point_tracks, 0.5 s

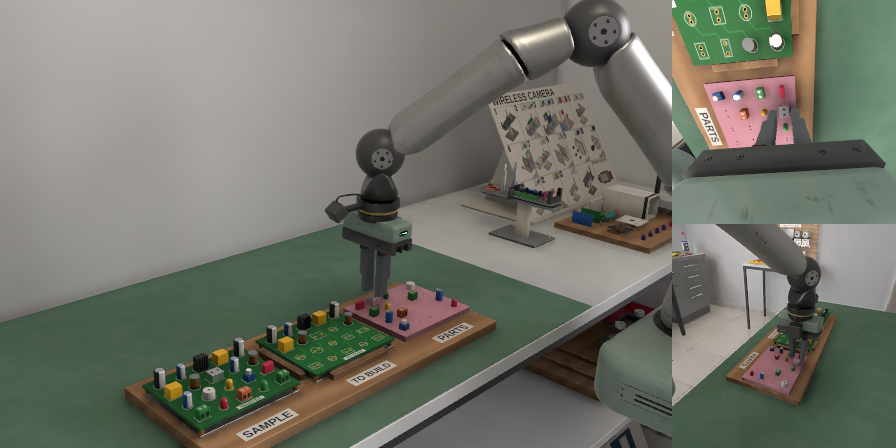R 63 102 1221, -3 95 32, -70 -25 67, 20. Camera 1397, 3 -95 -32
0: (376.4, 215.5, 1.182)
1: (382.0, 288.3, 1.207)
2: (364.4, 280.9, 1.234)

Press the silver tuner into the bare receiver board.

0: (375.6, 225.1, 1.187)
1: (381.3, 297.4, 1.212)
2: (363.8, 289.9, 1.239)
